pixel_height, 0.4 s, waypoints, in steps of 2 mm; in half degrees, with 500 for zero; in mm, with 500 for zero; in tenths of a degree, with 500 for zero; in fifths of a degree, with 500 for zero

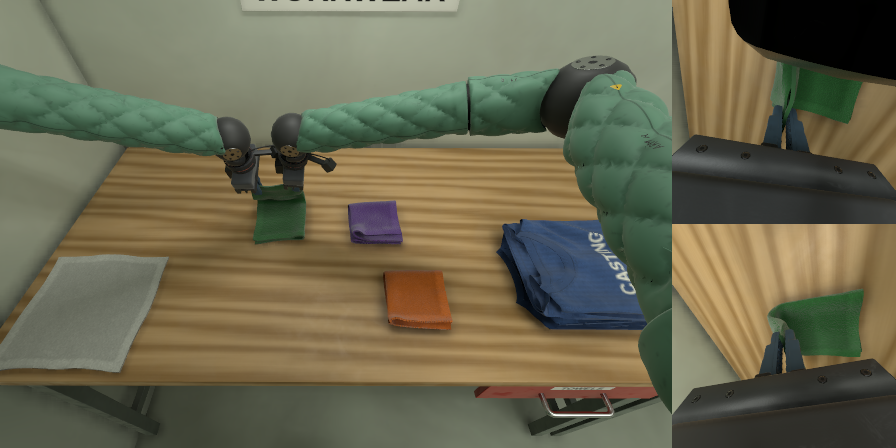R -105 588 656, -7 95 32, -1 32 -95, 7. L -207 593 647, 7 95 31, 1 31 -95, 7. Base. Head 0 48. Camera 1497, 0 75 66, 100 0 0

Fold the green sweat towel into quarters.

R295184455500500500501 L257187453500500500499 B500500500
